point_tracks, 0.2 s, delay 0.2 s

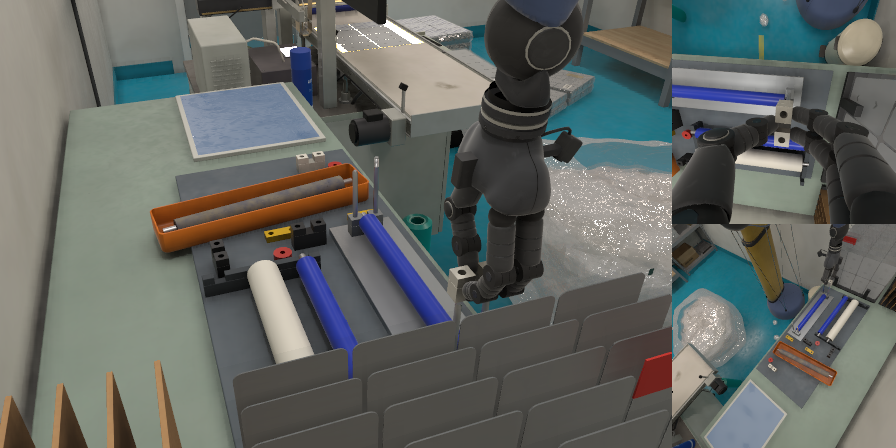R 154 51 649, -3 79 61, 32 59 -74, 14, tips 0 -19 176, 15 18 177, -15 18 178. Base. Camera 1442, -2 -84 -54
0: (498.1, 177.8, 0.575)
1: (469.3, 260.3, 0.661)
2: (484.7, 280.3, 0.636)
3: (0.000, -0.019, 0.176)
4: (0.015, 0.018, 0.177)
5: (-0.015, 0.018, 0.178)
base: (0.000, 0.000, 0.000)

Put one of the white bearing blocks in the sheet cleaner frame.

0: (494.3, 205.8, 0.591)
1: (469.5, 286.8, 0.672)
2: (478.4, 298.9, 0.657)
3: (0.000, -0.006, 0.170)
4: (0.015, 0.008, 0.174)
5: (-0.015, 0.008, 0.174)
